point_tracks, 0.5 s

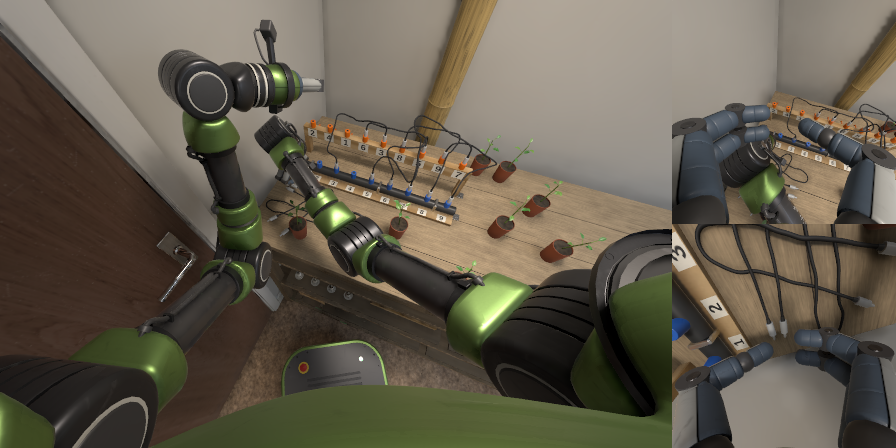R -144 -155 864, -14 50 85, -56 67 -48, 21, tips 0 -19 130, 12 18 130, -12 18 130. L -88 -292 525, 12 -52 84, 99 12 -7, 28, tips 0 23 130, 12 -22 131, -12 -22 131. Base. Camera 1608, 0 -51 -86
0: (292.1, 150.7, 0.761)
1: (296.2, 173.6, 0.874)
2: (288.5, 180.7, 0.854)
3: (0.000, -0.019, 0.130)
4: (0.012, 0.018, 0.130)
5: (-0.012, 0.018, 0.130)
10: (273.0, 84.3, 0.423)
11: (303.6, 81.3, 0.523)
12: (280.8, 79.4, 0.526)
13: (0.000, 0.023, 0.130)
14: (0.012, -0.022, 0.131)
15: (-0.012, -0.022, 0.131)
base: (0.000, 0.000, 0.000)

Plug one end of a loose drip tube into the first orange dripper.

0: (292.7, 159.6, 0.796)
1: (297.9, 181.8, 0.906)
2: (290.9, 188.9, 0.886)
3: (0.000, -0.020, 0.129)
4: (0.012, 0.019, 0.130)
10: (273.0, 82.4, 0.422)
11: (303.4, 80.6, 0.522)
12: (280.5, 78.8, 0.526)
15: (-0.012, -0.022, 0.130)
